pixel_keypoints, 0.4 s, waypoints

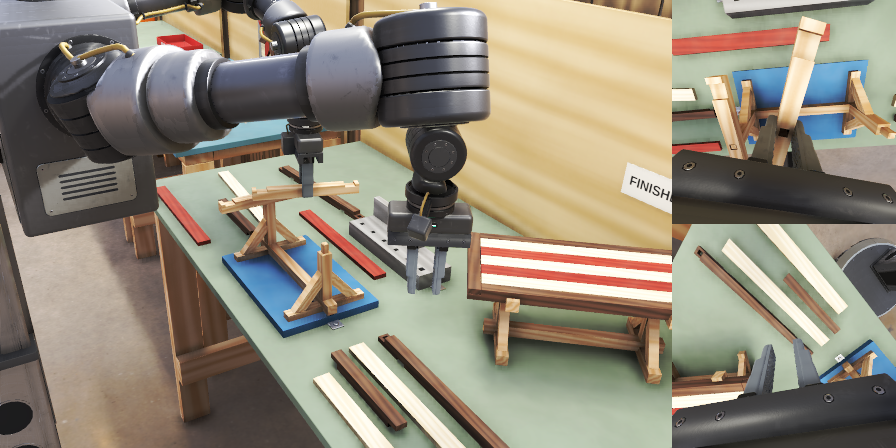R 126 85 939, -1 89 46, -100 -4 5, 24. L -58 -70 1286, -1 89 46, 20 45 -87, 19. Base. Camera 714, 1 -89 -46

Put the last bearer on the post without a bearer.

R592475500602588500571587500 L483391411486488421481481408 B500500500
